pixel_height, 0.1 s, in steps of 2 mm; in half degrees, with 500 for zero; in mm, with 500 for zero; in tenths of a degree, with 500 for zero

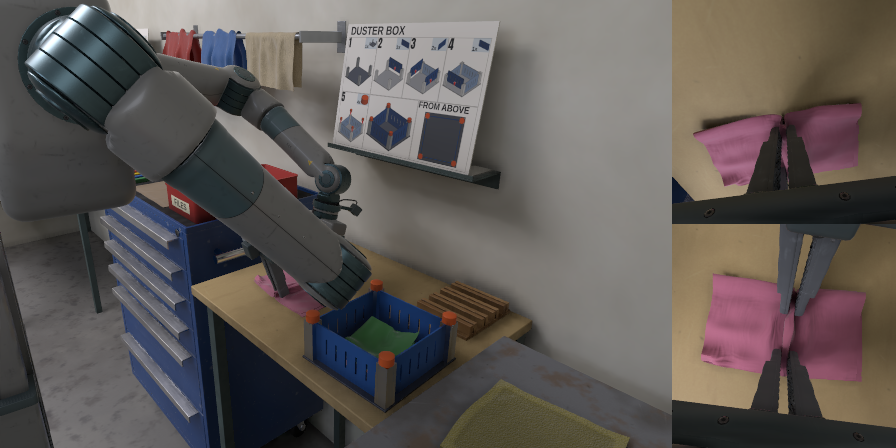R -127 561 1034, 23 96 18, 60 0 -80, 10. L -64 561 1080, -23 96 -18, 61 0 -79, 9. Base. Camera 1428, 0 36 93, 100 -1 0

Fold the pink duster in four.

R280289433500500500495 L307281432500500500498 B500500500
